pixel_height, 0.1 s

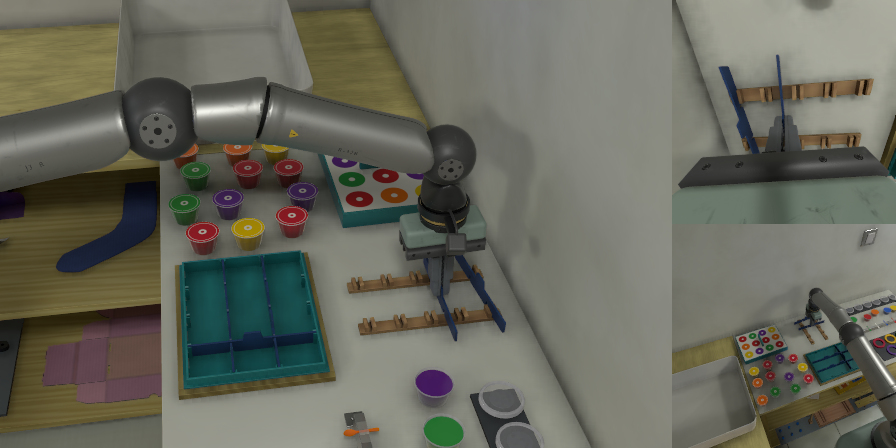R 157 807 925, 5 100 1, -98 5 -17, 2. Camera 843, 1 60 80, 100 -1 0

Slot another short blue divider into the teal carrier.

R439284036500500500498
